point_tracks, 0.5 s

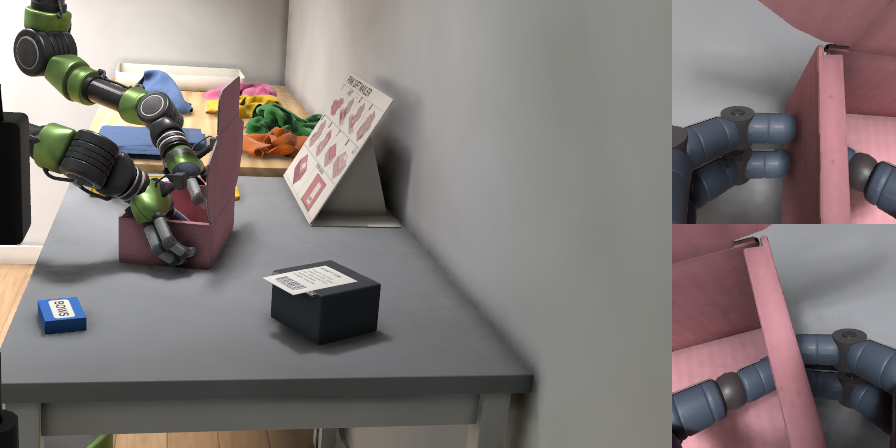R -242 56 1488, 60 80 8, -24 27 -93, 4, tips 0 -8 126, 12 11 130, -12 15 131. L -223 -21 1711, 59 80 13, -9 22 -97, 6, tips 0 21 126, 12 -2 128, -12 -3 128. Base. Camera 1284, 7 -96 -28
0: (148.0, 199.4, 1.478)
1: (194.2, 254.2, 1.499)
2: (188.7, 258.6, 1.477)
3: (0.000, -0.008, 0.126)
4: (0.012, 0.011, 0.130)
5: (-0.012, 0.015, 0.131)
10: (182.3, 162.3, 1.695)
11: (218.7, 213.5, 1.698)
12: (221.6, 210.7, 1.723)
13: (0.000, 0.021, 0.126)
14: (0.012, -0.002, 0.128)
15: (-0.012, -0.003, 0.128)
base: (0.000, 0.000, 0.000)

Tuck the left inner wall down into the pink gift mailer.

0: (147.8, 202.3, 1.482)
1: (193.4, 257.4, 1.501)
2: (188.7, 261.1, 1.482)
3: (0.000, -0.004, 0.125)
4: (0.012, 0.005, 0.128)
5: (-0.012, 0.006, 0.128)
10: (174.9, 168.6, 1.677)
11: (215.1, 217.6, 1.697)
12: (217.0, 214.0, 1.716)
13: (0.000, 0.025, 0.129)
14: (0.012, 0.002, 0.124)
15: (-0.012, 0.001, 0.126)
